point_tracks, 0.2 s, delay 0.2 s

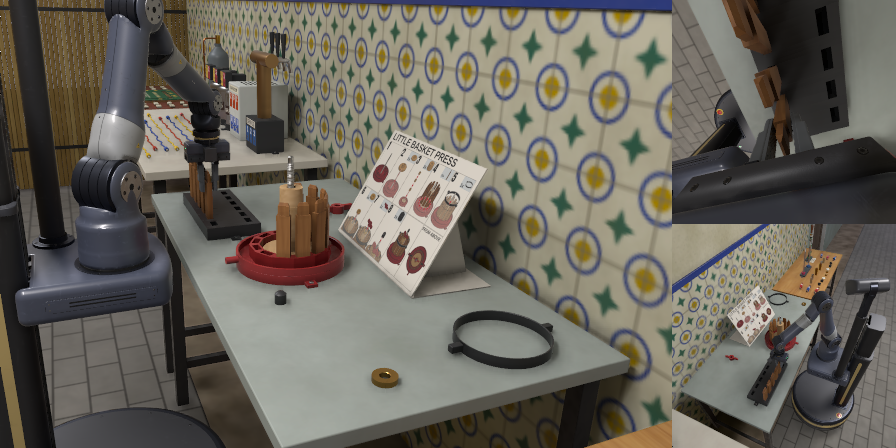R -339 -100 1673, -3 94 33, 92 -10 38, 23. Base. Camera 587, 3 -94 -33
0: (205.8, 141.0, 1.633)
1: (199.5, 186.2, 1.665)
2: (215.4, 184.9, 1.681)
base: (0.000, 0.000, 0.000)

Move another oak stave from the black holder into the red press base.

0: (205.7, 140.5, 1.632)
1: (202.3, 185.5, 1.667)
2: (212.5, 184.6, 1.677)
